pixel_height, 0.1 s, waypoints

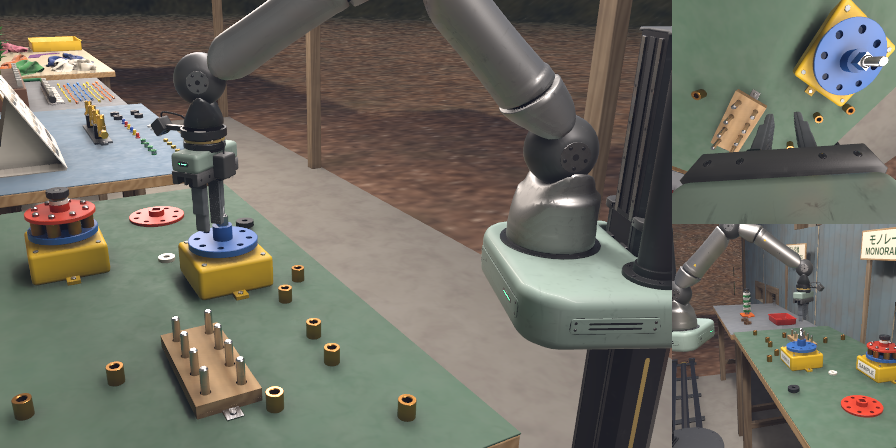R -202 356 967, 0 100 1, 42 0 91, 28. Base. Camera 527, 0 35 94, 100 0 0

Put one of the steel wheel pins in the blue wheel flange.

R206243149499481500500 B500500500
